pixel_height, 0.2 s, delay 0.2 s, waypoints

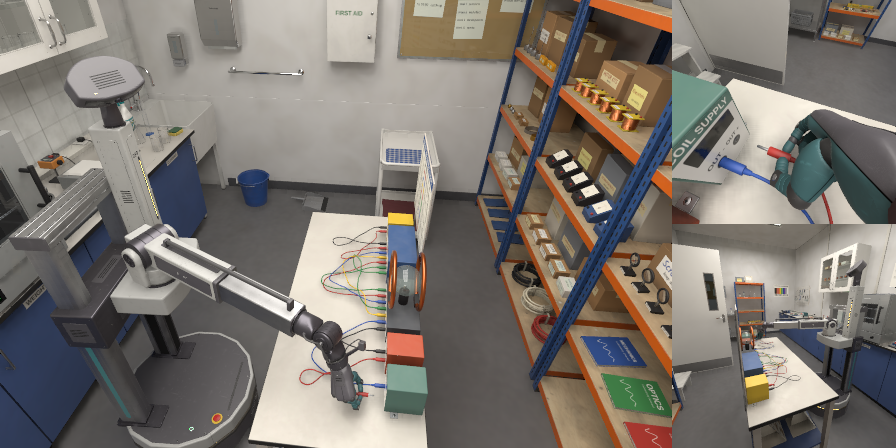R 83 1121 653, 50 84 21, -11 31 -95, 0, tips 18 36 104, 19 58 104, 7 33 71, -8 29 65, -17 31 57. Base. Camera 1152, 0 59 81, 100 -1 0

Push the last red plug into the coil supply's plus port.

R363394031t500504497i501495497m500500499r500500498l501499501 B500499500
